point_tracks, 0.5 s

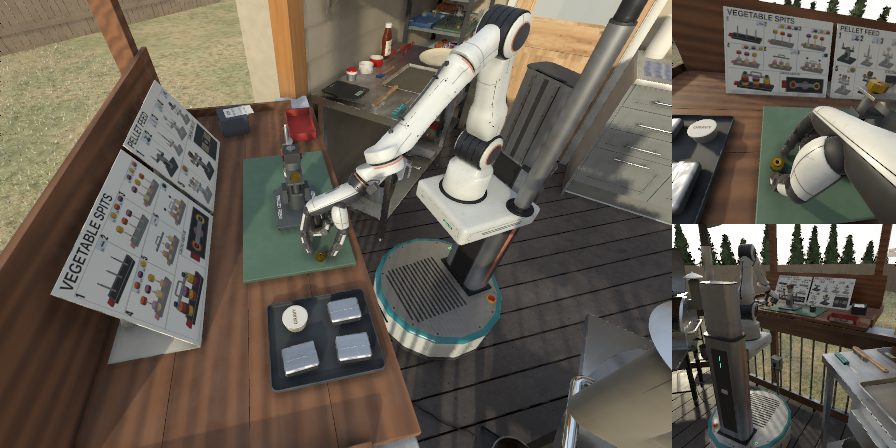R -39 70 864, -9 94 32, -98 -13 13, 20, tips 21 38 176, 21 96 178, 10 63 93, -14 60 81, -31 58 74. Base. Camera 1649, 0 -70 -71
0: (324.1, 206.4, 0.826)
1: (327.9, 250.2, 0.861)
2: (313.5, 248.0, 0.866)
3: (0.021, 0.038, 0.176)
4: (0.021, 0.096, 0.178)
5: (0.010, 0.063, 0.093)
6: (-0.014, 0.060, 0.081)
7: (-0.031, 0.058, 0.074)
base: (0.000, 0.000, 0.000)

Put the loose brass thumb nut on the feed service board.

0: (320.2, 204.3, 0.777)
1: (327.6, 245.9, 0.837)
2: (310.5, 243.3, 0.843)
3: (0.021, 0.033, 0.176)
4: (0.021, 0.100, 0.178)
5: (0.009, 0.062, 0.104)
6: (-0.014, 0.058, 0.090)
7: (-0.030, 0.056, 0.081)
